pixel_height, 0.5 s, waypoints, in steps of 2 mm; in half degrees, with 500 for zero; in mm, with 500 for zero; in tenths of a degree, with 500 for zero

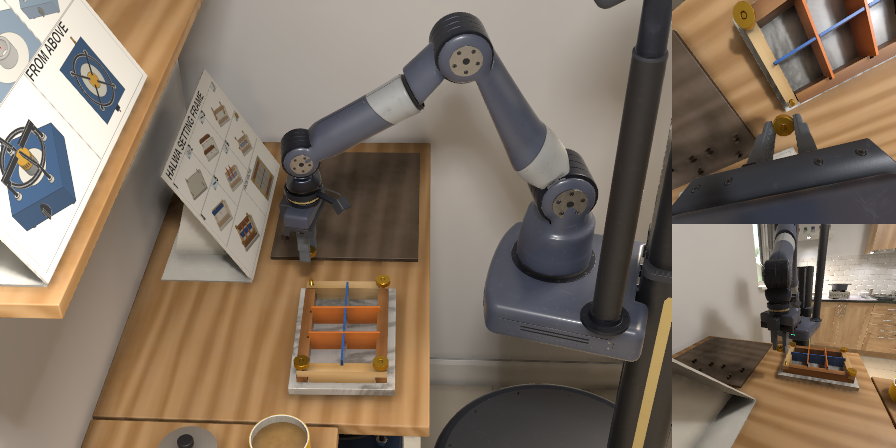R -106 1165 1440, 0 100 0, -26 0 -96, 28. Base. Camera 2138, -3 61 79, 100 4 0

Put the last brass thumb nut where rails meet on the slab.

R309261479499484500472 B500500500
